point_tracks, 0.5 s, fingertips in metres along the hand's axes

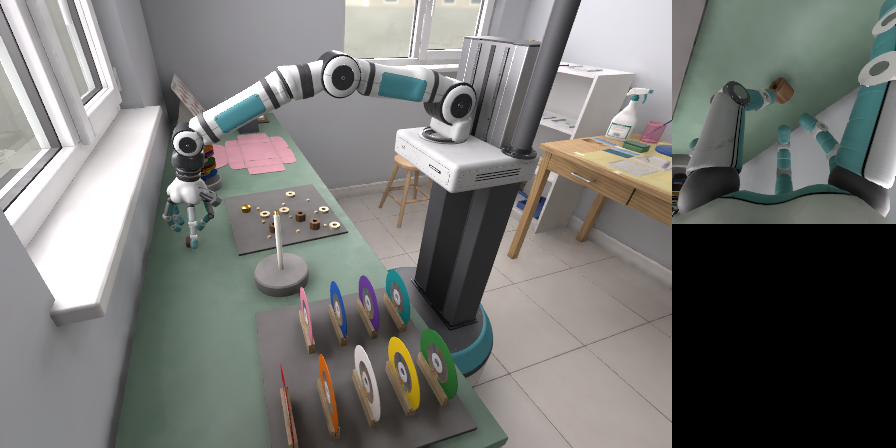R -418 2 967, -21 84 50, -97 -11 -23, 41, tips 0 -29 147, 113 -37 129, 17 23 147, -17 23 146, -113 -37 129. Base. Camera 606, 2 -84 -54
0: (187.6, 186.1, 0.906)
1: (199.3, 224.9, 0.974)
2: (176.2, 222.6, 0.960)
3 thumb: (0.000, -0.029, 0.147)
4 index: (0.113, -0.037, 0.129)
5 middle: (0.017, 0.023, 0.147)
6 ring: (-0.017, 0.023, 0.146)
7 little: (-0.113, -0.037, 0.129)
base: (0.000, 0.000, 0.000)

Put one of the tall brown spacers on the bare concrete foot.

0: (189.1, 192.2, 0.916)
1: (200.7, 230.2, 0.983)
2: (177.8, 228.1, 0.969)
4 index: (0.112, -0.037, 0.129)
5 middle: (0.017, 0.024, 0.146)
